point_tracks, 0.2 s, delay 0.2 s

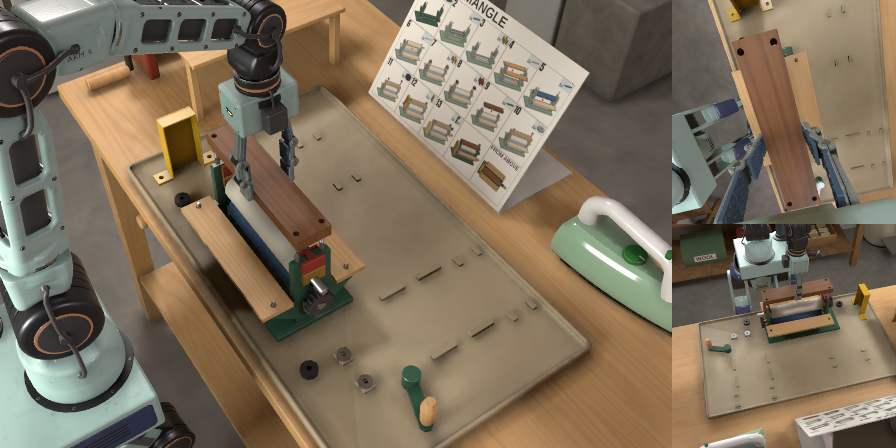R -106 -72 1229, 0 67 75, 83 -42 37, 59. Base. Camera 1112, 0 -66 -75
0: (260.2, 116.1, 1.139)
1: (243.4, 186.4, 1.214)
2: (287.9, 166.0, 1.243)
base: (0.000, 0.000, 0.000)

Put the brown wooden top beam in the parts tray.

0: (289.3, 90.0, 1.139)
1: (273.6, 160.8, 1.215)
2: (312.2, 143.3, 1.241)
